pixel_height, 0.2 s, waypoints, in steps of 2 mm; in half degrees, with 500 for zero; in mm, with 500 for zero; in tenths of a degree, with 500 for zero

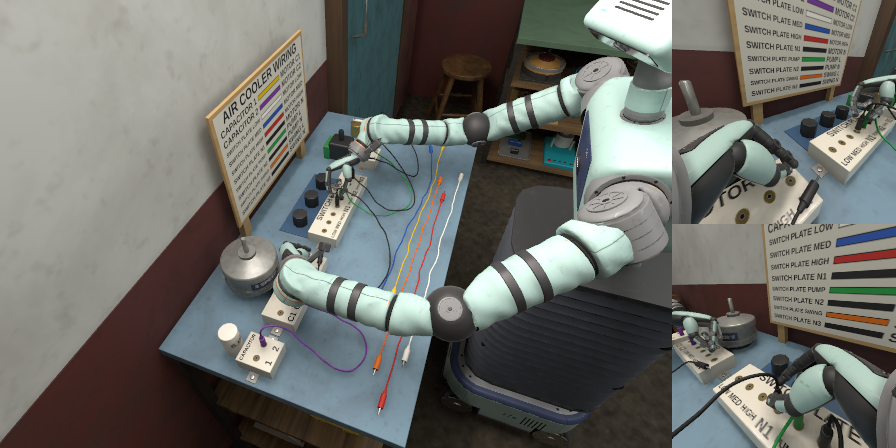R -11 743 791, -6 69 -72, -100 0 8, 6, tips 13 26 104, 13 53 105, 5 36 62. L -84 756 606, 43 69 58, 80 0 -60, 0, tips 8 -40 101, 18 -39 104, 5 -36 58. Base. Camera 1581, -1 74 68, 100 2 0

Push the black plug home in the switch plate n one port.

R336193420500500500494t500505500i500496500m500500500 L306251413t502500501i500499500m500500500 B500500500
